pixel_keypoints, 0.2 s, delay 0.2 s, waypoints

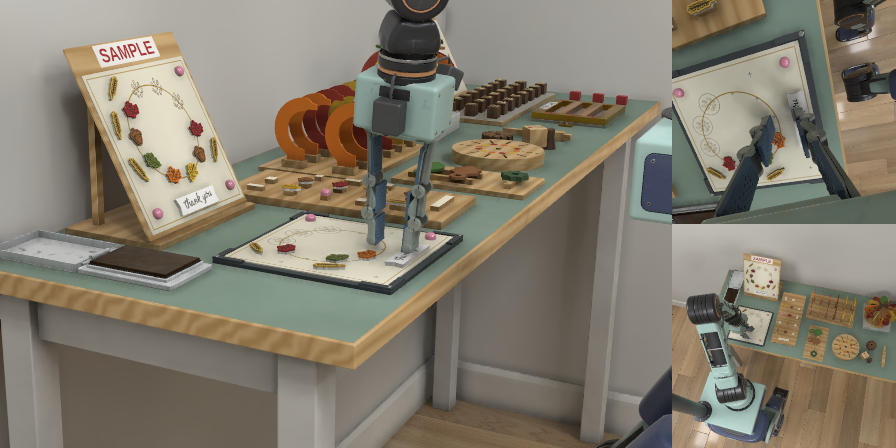R 66 5 1277, -5 92 40, 90 22 -38, 30. Base. Camera 401, 2 -96 -28

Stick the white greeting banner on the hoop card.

R564352499537492499576507499 B499500500
